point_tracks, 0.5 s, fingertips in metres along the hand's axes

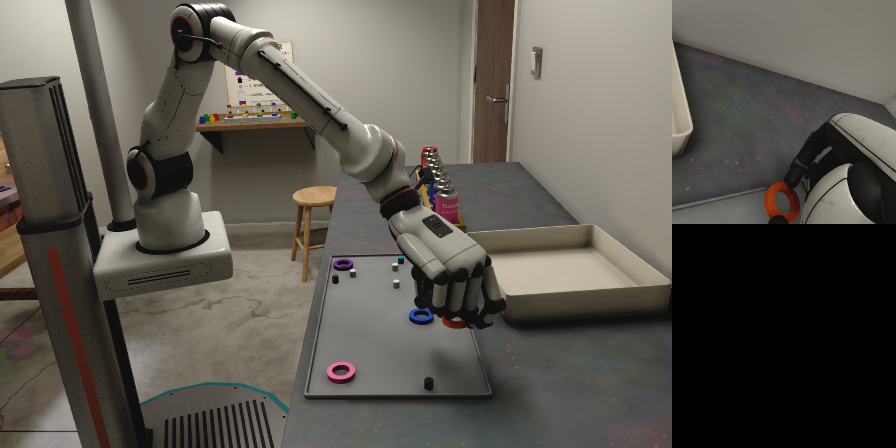R 187 155 838, 9 94 33, 68 18 -71, 20, tips 23 38 155, 24 95 157, 9 62 90, -14 58 81, -31 59 73. Base. Camera 517, -6 -93 -36
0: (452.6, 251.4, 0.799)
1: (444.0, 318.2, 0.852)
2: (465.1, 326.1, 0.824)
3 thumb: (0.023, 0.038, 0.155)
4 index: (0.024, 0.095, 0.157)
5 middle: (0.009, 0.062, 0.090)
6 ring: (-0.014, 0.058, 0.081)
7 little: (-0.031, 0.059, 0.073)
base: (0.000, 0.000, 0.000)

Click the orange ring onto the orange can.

0: (447.5, 200.0, 0.900)
1: (442.5, 263.6, 0.948)
2: (455.3, 266.6, 0.932)
3 thumb: (0.024, 0.042, 0.154)
4 index: (0.024, 0.091, 0.155)
5 middle: (0.009, 0.064, 0.088)
6 ring: (-0.014, 0.061, 0.080)
7 little: (-0.031, 0.060, 0.072)
